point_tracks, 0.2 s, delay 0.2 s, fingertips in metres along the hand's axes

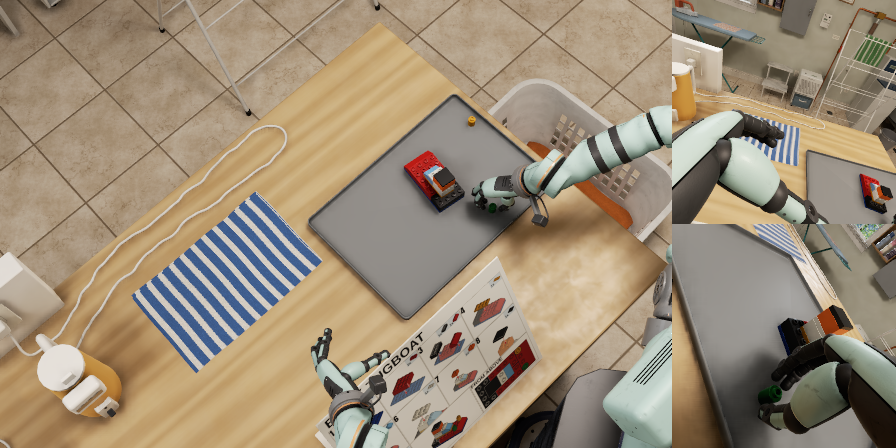R 321 -38 1817, 8 39 92, -95 -26 19, 24, tips 13 21 104, 20 58 105, 5 58 105. L 30 188 1377, 46 -48 74, 89 25 -39, 81, tips 13 10 103, 18 -89 104, 3 -90 105. Base. Camera 1701, -8 -39 -92
0: (497.2, 178.8, 1.707)
1: (502.5, 207.2, 1.812)
2: (481.2, 201.6, 1.821)
3 thumb: (0.013, 0.021, 0.104)
4 index: (0.020, 0.058, 0.105)
5 middle: (0.005, 0.058, 0.105)
10: (317.1, 392.7, 1.287)
11: (383.5, 354.5, 1.357)
12: (325.5, 334.6, 1.396)
13 thumb: (0.013, 0.010, 0.103)
14 index: (0.018, -0.089, 0.104)
15 middle: (0.003, -0.090, 0.105)
base: (0.000, 0.000, 0.000)

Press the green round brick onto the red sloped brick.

0: (497.1, 178.9, 1.707)
1: (500.2, 206.7, 1.814)
2: (483.4, 202.4, 1.820)
3 thumb: (0.013, 0.026, 0.104)
4 index: (0.020, 0.053, 0.105)
5 middle: (0.005, 0.054, 0.105)
10: (317.0, 392.6, 1.288)
11: (383.4, 354.4, 1.357)
12: (325.5, 334.6, 1.396)
15 middle: (0.003, -0.089, 0.105)
